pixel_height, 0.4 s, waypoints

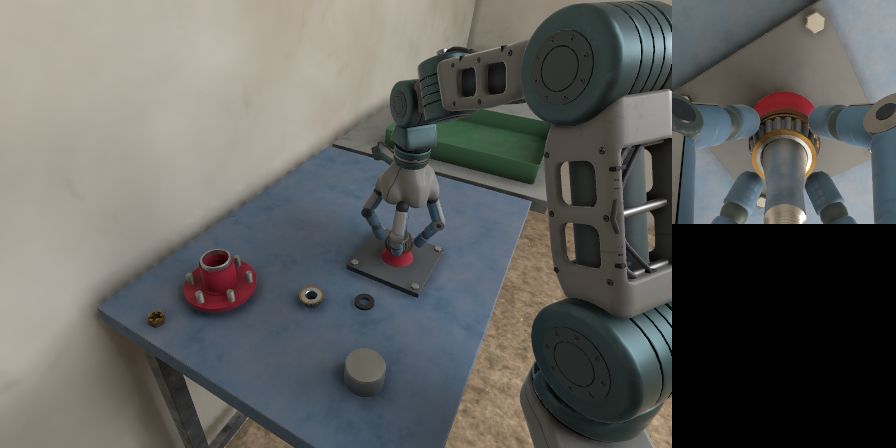R 132 468 606, 0 100 0, 96 0 -27, 53, tips 0 -36 157, 36 0 157, 0 36 157, -36 0 157. Base. Camera 534, 1 59 81, 100 -2 0

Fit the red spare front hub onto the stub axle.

R401222098500500500518t500491500i509500500m500509500r491500500
